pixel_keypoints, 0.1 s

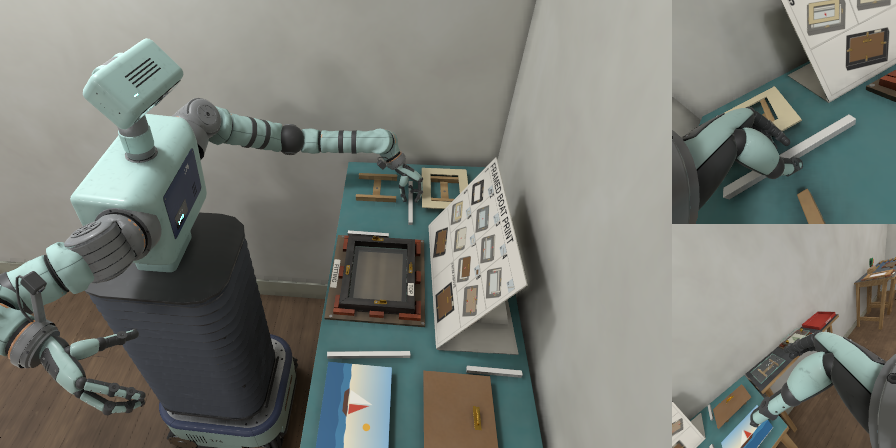R -279 195 652, 85 5 52, 34 70 -63, 81, tips 13 -10 103, 18 89 104, 3 90 105. L 238 -80 1500, -1 93 37, -99 -5 11, 13, tips 13 -22 105, 13 -57 106, 5 -36 63. Base. Camera 1017, -4 -71 -70

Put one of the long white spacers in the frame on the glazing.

R196723500 L576408502569463502576463502t500500500i500500500m500500500 B500500500
